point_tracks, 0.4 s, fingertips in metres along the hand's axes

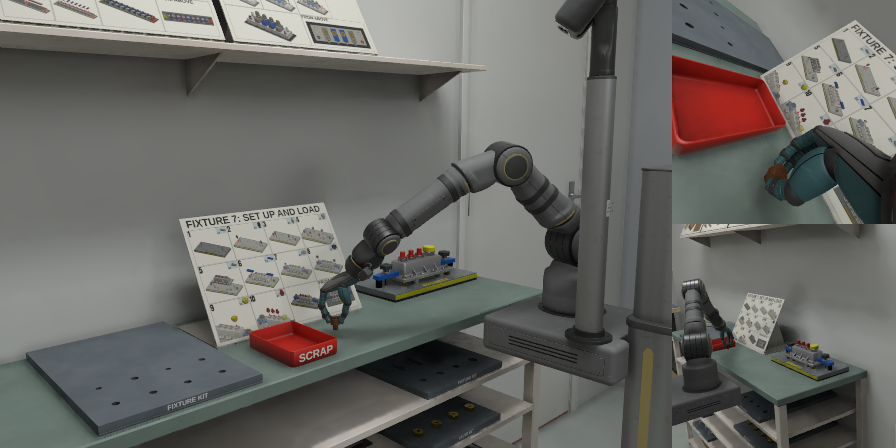R -2 210 1355, 2 99 16, -92 -5 40, 16, tips 13 25 104, 17 53 105, 4 53 105. Base. Camera 463, -1 -99 -16
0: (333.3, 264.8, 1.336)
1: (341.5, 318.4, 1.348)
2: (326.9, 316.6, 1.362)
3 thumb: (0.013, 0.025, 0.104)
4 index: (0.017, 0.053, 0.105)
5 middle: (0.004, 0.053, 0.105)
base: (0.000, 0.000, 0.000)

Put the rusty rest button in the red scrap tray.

0: (316.8, 250.9, 1.284)
1: (322.7, 305.9, 1.303)
2: (313.2, 305.8, 1.304)
3 thumb: (0.014, 0.034, 0.101)
4 index: (0.018, 0.048, 0.104)
5 middle: (0.004, 0.050, 0.104)
